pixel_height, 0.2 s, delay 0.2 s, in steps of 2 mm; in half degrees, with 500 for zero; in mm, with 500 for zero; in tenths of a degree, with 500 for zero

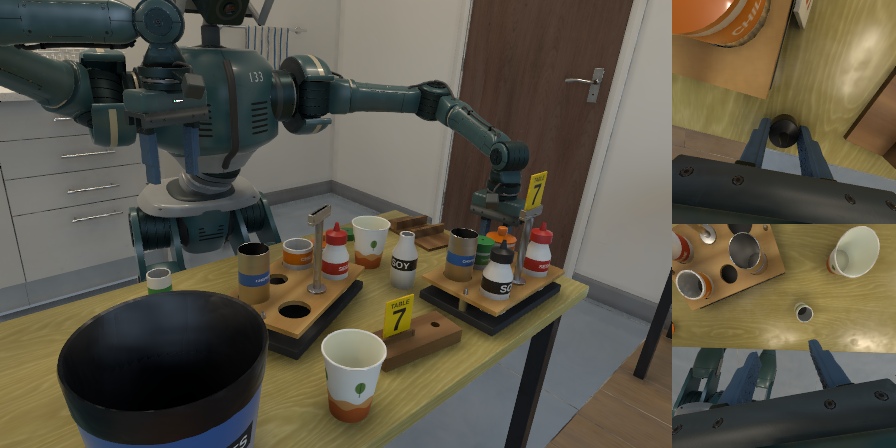R -237 203 689, 1 100 -1, -55 0 -83, 60. L 368 419 941, 0 100 -1, -70 0 71, 33. Base. Camera 1155, 2 37 93, 100 -5 0

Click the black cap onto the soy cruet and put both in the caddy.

R172170476500500501500 L489246369500502500491 B500500500
